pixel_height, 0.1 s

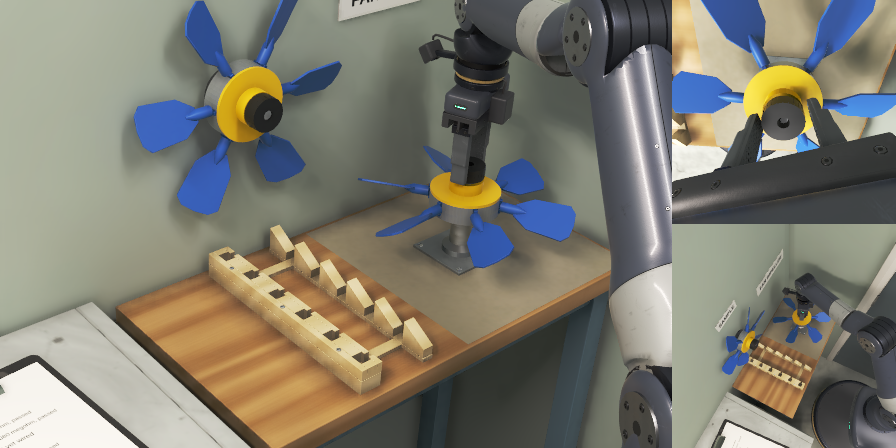R 212 696 1321, 0 100 -1, 48 1 88, 52. Base. Camera 831, 3 52 86, 100 -5 0

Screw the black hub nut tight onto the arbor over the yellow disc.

R468164135500445500500
